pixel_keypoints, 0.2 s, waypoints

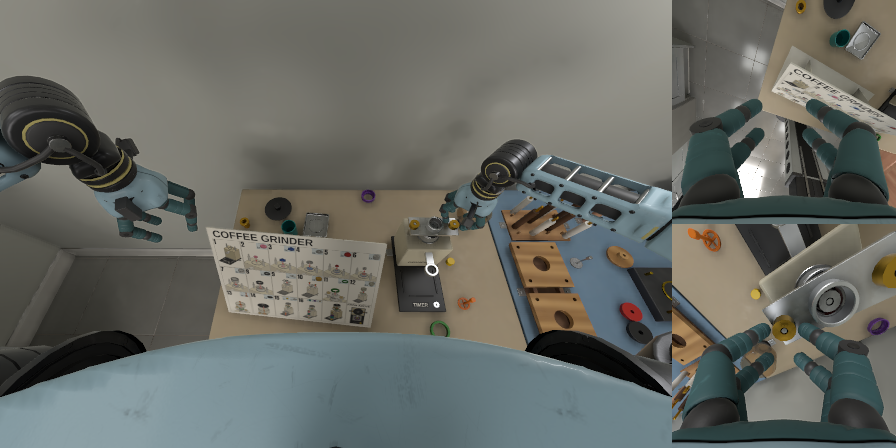R 322 -17 656, 2 43 90, -87 -44 23, 28, tips 19 -21 131, 19 23 131, -19 19 130, -19 -19 130. L -297 -2 452, 0 47 88, 94 -31 16, 44, tips 19 30 131, 19 -30 131, -19 -31 131, -19 30 131. Base. Head 0 62. Camera 1523, 0 -47 -88

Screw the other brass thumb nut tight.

R643451485627489495611483485t500500500i500500500m500502501r500498501 L288436500357488501317506499t500500500i500500500m500500500r500501500 B500500500 E500500
